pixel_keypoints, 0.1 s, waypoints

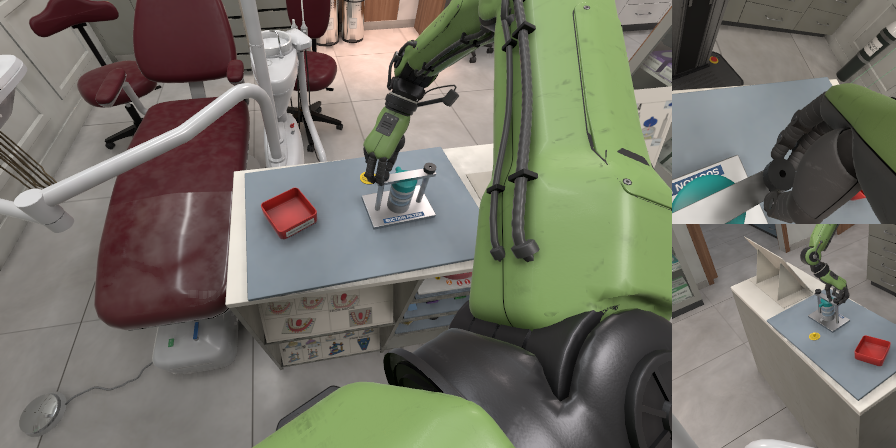R 110 -117 673, 6 53 85, -63 68 -37, 28, tips 14 26 124, 24 70 126, 6 69 126, -11 43 56. Base. Camera 631, 0 -59 -81

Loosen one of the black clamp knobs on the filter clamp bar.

R551355509559420487535425512t501496500i500502500m500504499r501497510
